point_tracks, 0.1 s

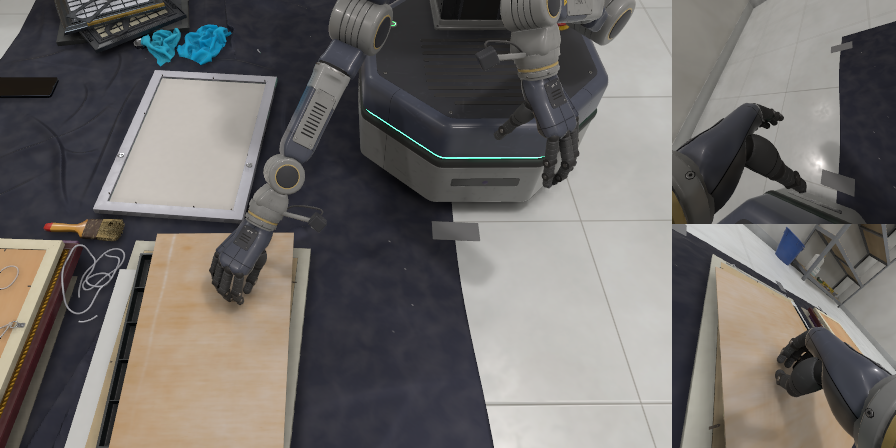R -173 127 1064, -14 76 64, -55 48 -69, 11, tips 15 39 122, 21 64 126, 4 64 125, -12 65 122, -28 67 109. L 313 -112 935, -12 58 81, -58 -70 42, 96, tips 15 12 123, 21 -106 124, 4 -106 125, -13 -107 122, -28 -104 102. Camera 984, -1 -60 -80
0: (245.8, 243.8, 0.987)
1: (248.8, 286.1, 1.074)
2: (237.9, 295.2, 1.053)
3: (0.015, 0.039, 0.122)
4: (0.021, 0.064, 0.126)
5: (0.004, 0.064, 0.125)
6: (-0.012, 0.065, 0.122)
7: (-0.028, 0.067, 0.109)
10: (555.2, 100.6, 0.838)
11: (499.4, 133.1, 0.959)
12: (549.7, 178.8, 0.910)
13: (0.015, 0.012, 0.123)
14: (0.021, -0.106, 0.124)
15: (0.004, -0.106, 0.125)
16: (-0.013, -0.107, 0.122)
17: (-0.028, -0.104, 0.102)

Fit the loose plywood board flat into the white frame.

0: (257.6, 235.5, 1.005)
1: (263.6, 273.9, 1.101)
2: (245.6, 289.5, 1.065)
3: (0.013, 0.015, 0.126)
10: (555.2, 100.7, 0.838)
11: (499.4, 133.1, 0.959)
12: (549.7, 178.8, 0.910)
